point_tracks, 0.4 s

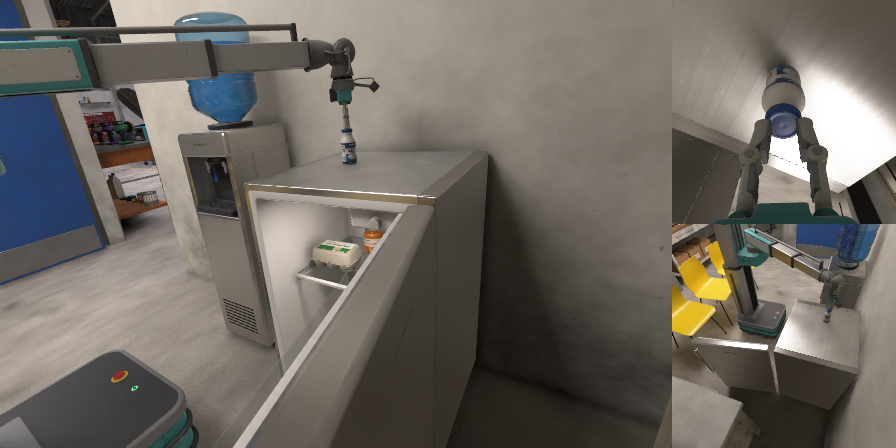R 32 -300 996, 10 93 35, 3 35 -94, 20. Camera 1036, -10 -93 -34
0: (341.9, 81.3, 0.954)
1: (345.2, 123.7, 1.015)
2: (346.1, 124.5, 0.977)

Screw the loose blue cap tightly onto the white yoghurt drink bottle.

0: (342.4, 82.6, 0.957)
1: (346.1, 124.7, 1.021)
2: (345.6, 125.8, 0.974)
